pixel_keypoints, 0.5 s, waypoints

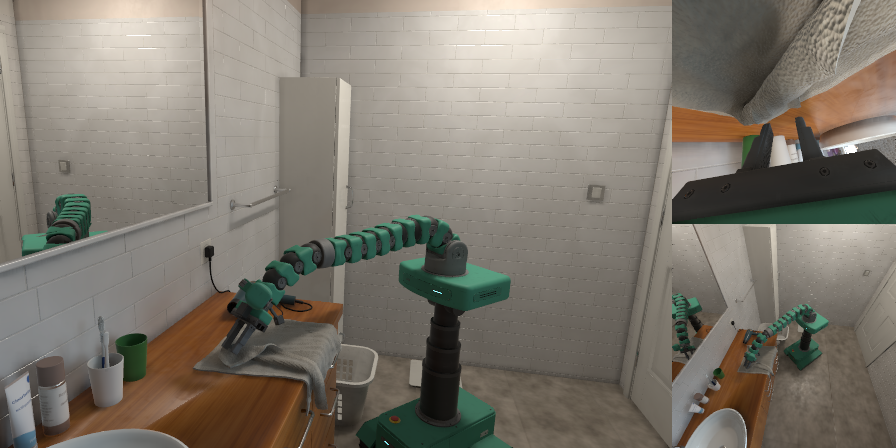R -281 329 1171, -49 78 -38, 74 14 -66, 32. Camera 799, 3 -98 -20

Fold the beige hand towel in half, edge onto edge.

R420640506
